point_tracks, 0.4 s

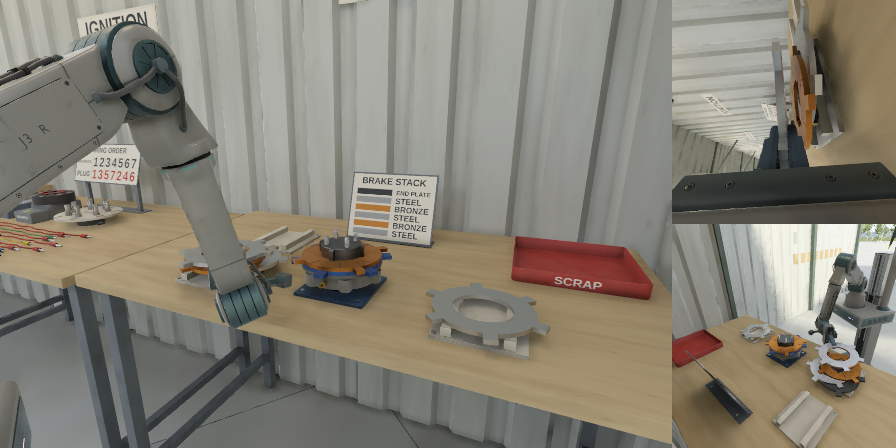R -228 79 819, -36 -20 91, 4 97 22, 8. Base. Camera 370, -2 -96 -27
0: (234.3, 278.8, 0.709)
1: (226.8, 253.9, 0.816)
2: (228.1, 266.5, 0.822)
base: (0.000, 0.000, 0.000)

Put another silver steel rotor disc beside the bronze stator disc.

0: (234.2, 287.5, 0.713)
1: (227.0, 263.3, 0.821)
2: (227.9, 272.4, 0.825)
